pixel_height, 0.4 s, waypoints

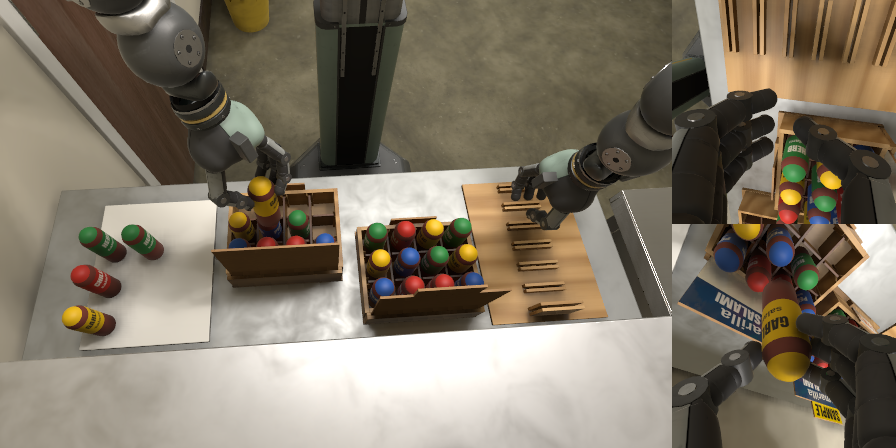R -106 499 267, 24 96 -15, 66 -5 75, 35, tips 0 -25 145, 23 19 145, 0 28 147, -23 19 146. L 348 598 296, -1 99 15, 6 16 -99, 15, tips 0 17 145, 23 -15 146, 0 -15 146, -23 -15 146. Base. Camera 769, 1 92 39, 100 -1 0

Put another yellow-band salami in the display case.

R310186235501500500485t500503500i500501501m500492498r500501500 L532202171500500500501t500500500i500500500m500500500r500500500 B500500500
